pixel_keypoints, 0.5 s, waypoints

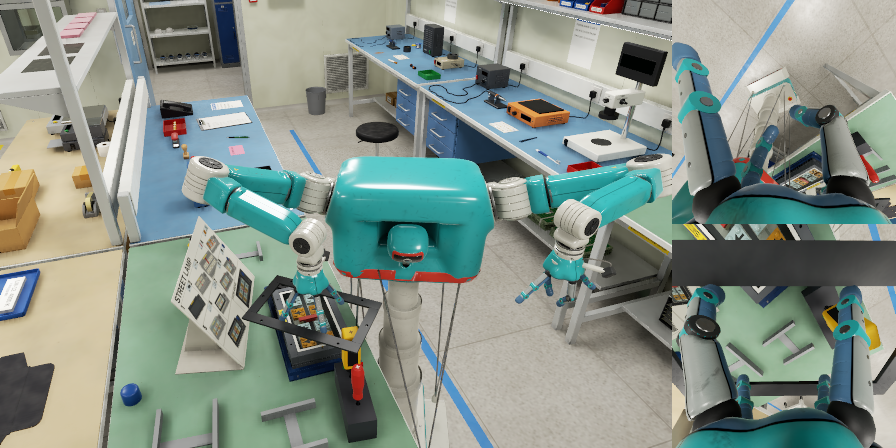R -59 211 1210, 2 85 53, 38 48 -79, 126, tips 0 -78 119, 77 0 122, 0 77 122, -77 0 122. L 512 170 1142, 3 84 54, 23 52 -82, 22, tips 0 18 123, 95 0 110, 0 -18 124, -96 0 108. Base. Camera 1071, -3 -85 -53

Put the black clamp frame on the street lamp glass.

R474567501467600498487651504t500494497i519500479m500518479r482500479 L728545500723616497710597502t500499500i502500498m500500500r501500501 B500500500
